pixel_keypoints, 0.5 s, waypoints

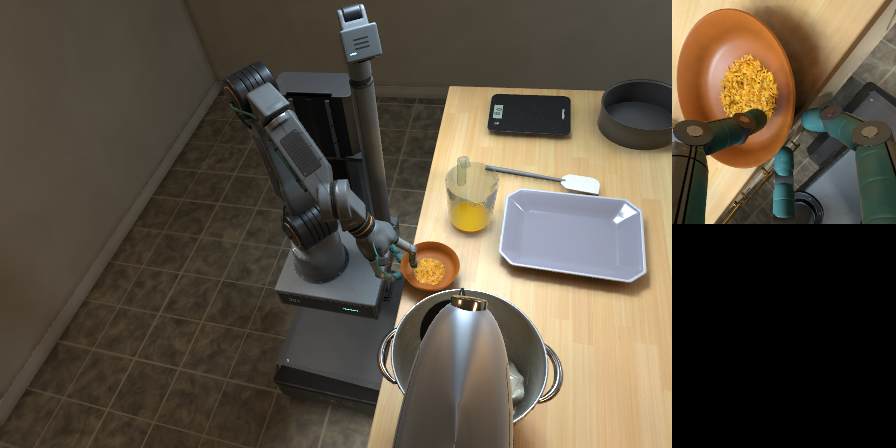R 158 97 1181, 63 58 51, -74 25 63, 34, tips 0 -25 146, 22 13 146, -22 13 147. Camera 1011, -16 -63 -76

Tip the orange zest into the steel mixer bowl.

R536517500572558505559563495t500510500i492495500m507496500
